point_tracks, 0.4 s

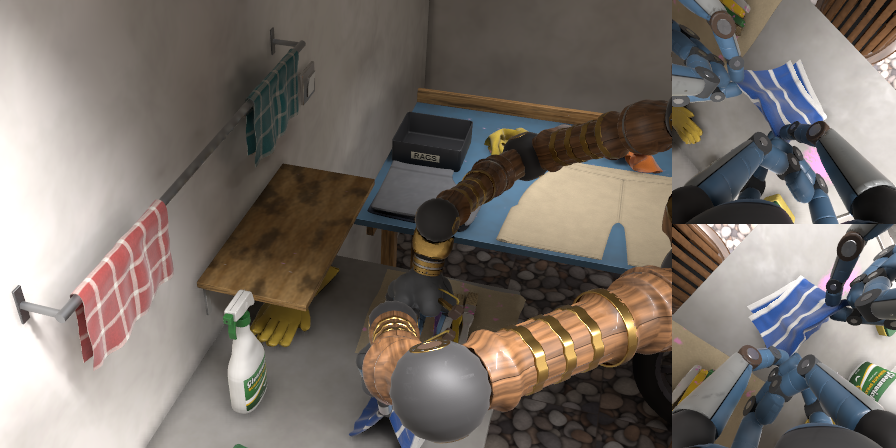R 145 257 1643, -16 94 31, -94 -23 23, 0, tips 0 -3 174, -25 0 111, 8 13 180, 18 0 144. L 108 319 1554, 6 55 83, 94 24 -23, 0, tips 0 5 175, -27 0 110, 5 -14 182, 12 0 139. Base. Camera 2206, -1 -81 -59
0: (420.2, 297.8, 1.606)
1: (413.6, 354.6, 1.641)
2: (403.9, 351.8, 1.645)
3: (0.000, -0.003, 0.174)
4: (-0.025, 0.000, 0.111)
5: (0.008, 0.013, 0.180)
6: (0.018, 0.000, 0.144)
10: (392.5, 367.5, 1.454)
11: (397.8, 395.5, 1.552)
12: (387.5, 392.4, 1.556)
13: (0.000, 0.005, 0.175)
14: (-0.027, 0.000, 0.110)
15: (0.005, -0.014, 0.182)
16: (0.012, 0.000, 0.139)
base: (0.000, 0.000, 0.000)

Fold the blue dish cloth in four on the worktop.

0: (421.7, 281.6, 1.584)
1: (413.2, 339.1, 1.620)
2: (403.3, 336.1, 1.624)
3: (0.000, -0.002, 0.173)
4: (-0.026, 0.000, 0.114)
5: (0.007, 0.009, 0.178)
6: (0.026, 0.000, 0.134)
10: (394.2, 352.2, 1.431)
11: (397.7, 380.8, 1.529)
12: (387.1, 377.5, 1.534)
13: (0.000, 0.001, 0.172)
14: (-0.026, 0.000, 0.114)
15: (0.005, -0.008, 0.179)
16: (0.018, 0.000, 0.129)
